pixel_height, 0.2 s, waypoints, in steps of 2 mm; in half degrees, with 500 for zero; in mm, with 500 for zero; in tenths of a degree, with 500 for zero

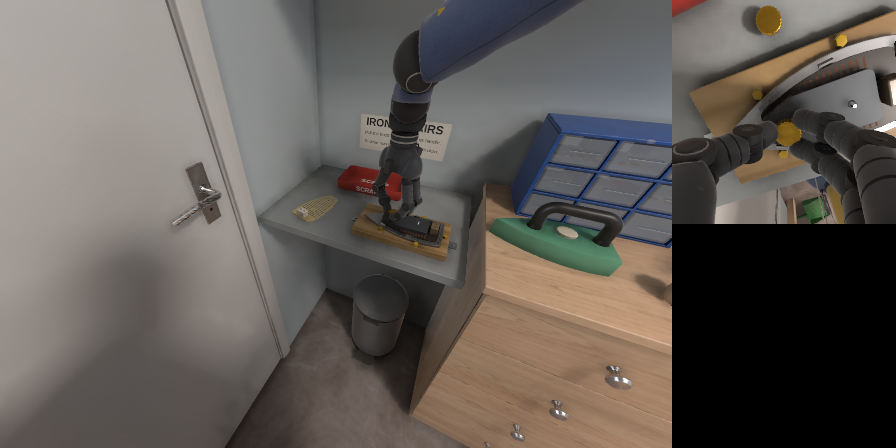R 152 376 543, 0 100 -1, 64 -1 -77, 11, tips 0 -17 174, 15 17 176, -15 16 176. Base. Camera 1301, 0 62 79, 100 0 0

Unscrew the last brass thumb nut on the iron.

R391208463501449500489t500532482i500476489m500476489 B500500500
